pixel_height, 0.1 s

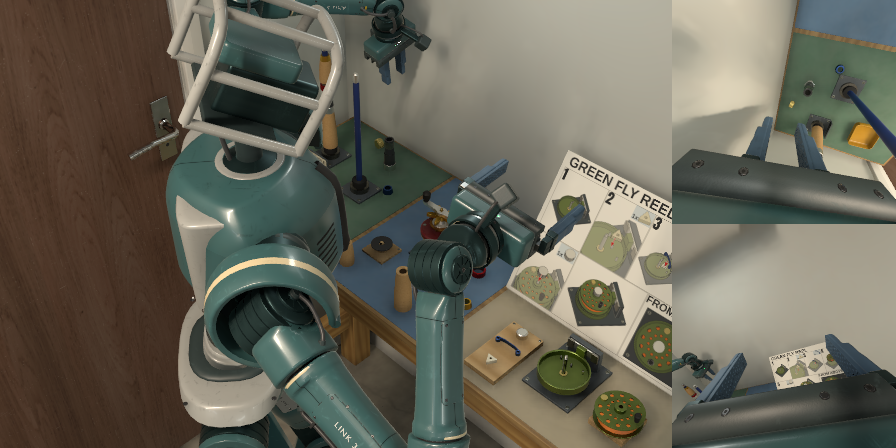R 229 780 962, 67 7 74, 72 14 -68, 110. L 77 1087 1767, 8 96 26, -75 23 -62, 32. Base. Camera 1336, -3 65 76, 100 4 0

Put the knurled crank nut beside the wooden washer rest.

R536190555 L389084208500500500500 B500500500
